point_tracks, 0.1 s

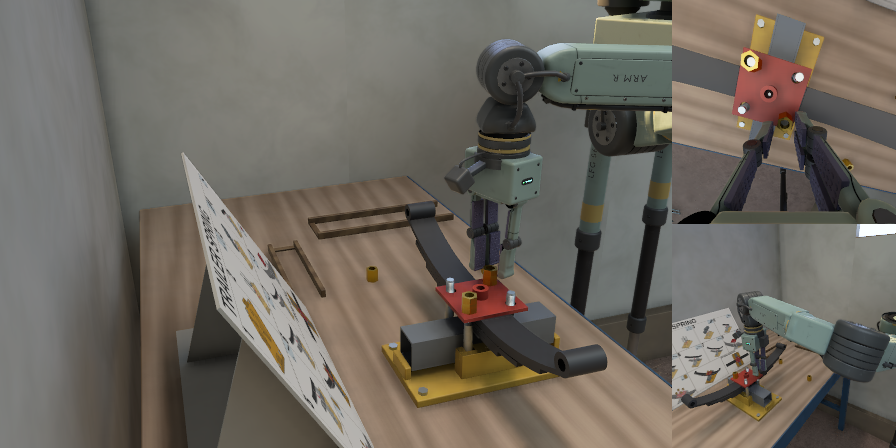R 212 47 850, 3 92 38, -52 -31 79, 27. Base. Camera 515, -3 -92 -39
0: (500.7, 171.9, 0.804)
1: (507.3, 264.5, 0.832)
2: (482.0, 252.0, 0.869)
base: (0.000, 0.000, 0.000)

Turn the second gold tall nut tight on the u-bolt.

0: (498.6, 171.5, 0.807)
1: (509.6, 261.0, 0.841)
2: (475.4, 254.0, 0.864)
